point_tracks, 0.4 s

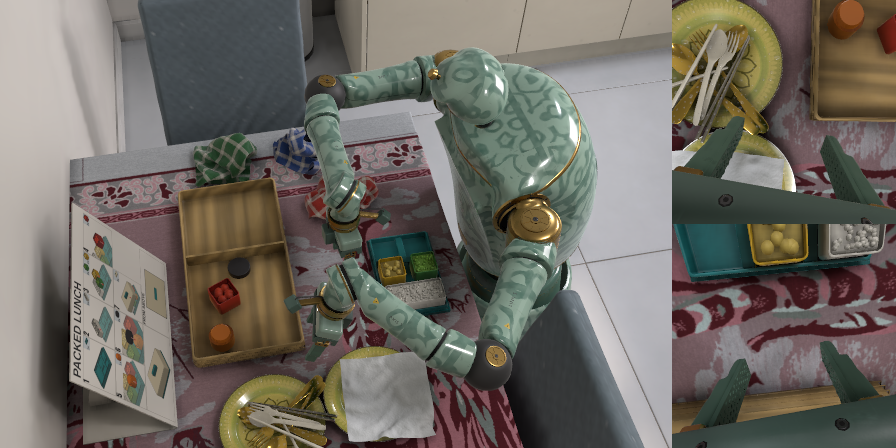R 15 74 1874, -1 65 76, 30 73 -62, 69. L -47 227 1692, -33 58 75, 2 -79 62, 76. Base. Camera 1629, -1 -61 -79
0: (342.9, 221.4, 1.783)
1: (335.9, 241.6, 1.902)
2: (348.2, 271.9, 1.847)
10: (331.2, 306.0, 1.602)
11: (312.1, 315.8, 1.721)
12: (310.6, 357.5, 1.662)
base: (0.000, 0.000, 0.000)

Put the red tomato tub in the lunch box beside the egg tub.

0: (309.7, 223.4, 1.787)
1: (293.0, 246.6, 1.897)
2: (308.7, 276.7, 1.842)
10: (331.2, 305.9, 1.602)
11: (312.2, 315.7, 1.721)
12: (310.6, 357.4, 1.662)
